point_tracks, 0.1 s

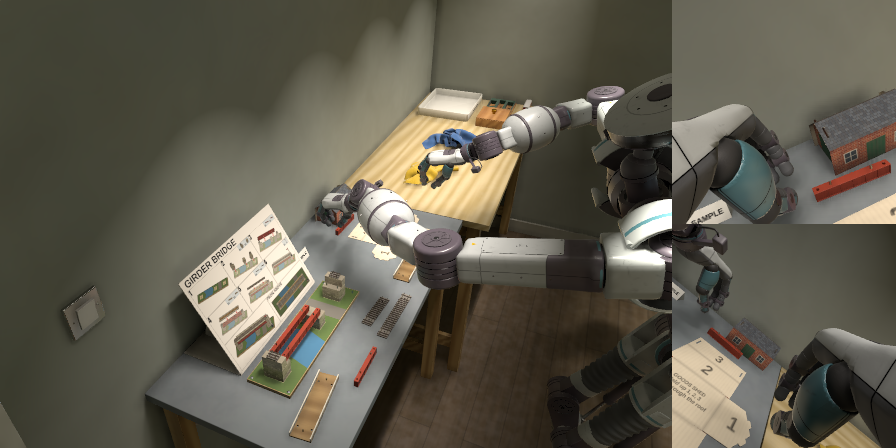R 340 -152 1884, -23 66 71, -89 -45 12, 14, tips 21 41 153, 30 75 154, 5 75 154. L -1 -10 1838, -3 62 78, 88 39 -28, 15, tips 22 -40 153, 30 -76 154, 5 -76 154. Camera 1939, -2 -84 -55
0: (441.5, 156.2, 1.799)
1: (433.2, 183.2, 1.882)
2: (424.7, 179.1, 1.886)
3: (0.021, 0.041, 0.153)
4: (0.030, 0.075, 0.154)
5: (0.005, 0.075, 0.154)
10: (335.6, 197.8, 1.745)
11: (339.0, 222.2, 1.833)
12: (330.2, 218.3, 1.843)
13: (0.022, -0.040, 0.153)
14: (0.030, -0.076, 0.154)
15: (0.005, -0.076, 0.154)

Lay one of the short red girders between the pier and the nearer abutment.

0: (441.5, 156.3, 1.799)
1: (433.2, 183.3, 1.882)
2: (424.7, 179.2, 1.887)
10: (335.6, 195.6, 1.781)
11: (341.7, 219.1, 1.870)
12: (333.0, 215.8, 1.881)
